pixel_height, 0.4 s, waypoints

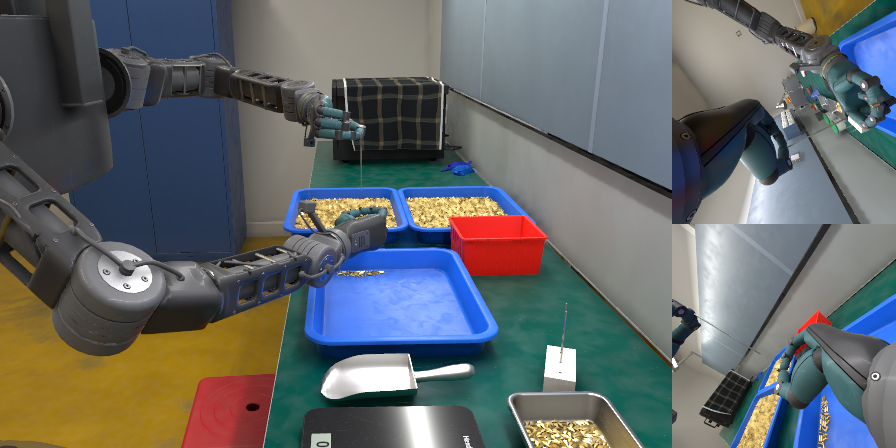R 41 327 1084, -5 -1 100, 100 -1 5, 0, tips 19 38 107, 21 52 108, 7 45 63, -10 43 56. L 47 174 1069, 89 16 -43, 43 3 90, 0, tips 18 -39 106, 19 -51 107, 6 -45 64, -10 -43 57. Base. Camera 488, -1 31 95, 100 2 0

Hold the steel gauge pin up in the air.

R361212161t501507497i499494497m500500500r500499500 L363133314t500497499i501503498m500500500r500500500 B515402498
